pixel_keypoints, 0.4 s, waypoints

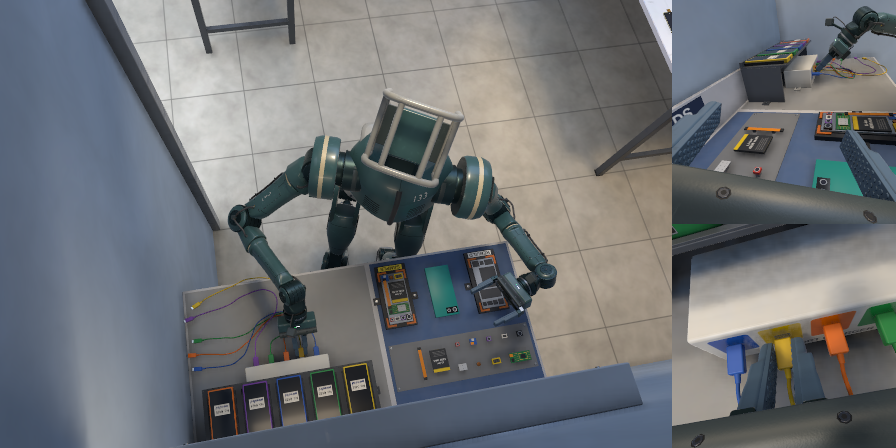R -106 383 1569, 9 89 44, -98 15 -10, 15. L 447 245 1543, -90 42 -12, -41 -70 59, 110. Base. Camera 2515, 5 -33 -94

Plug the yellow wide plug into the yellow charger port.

R459645499468692498462694499 L682596500636597500661648500 B500500500
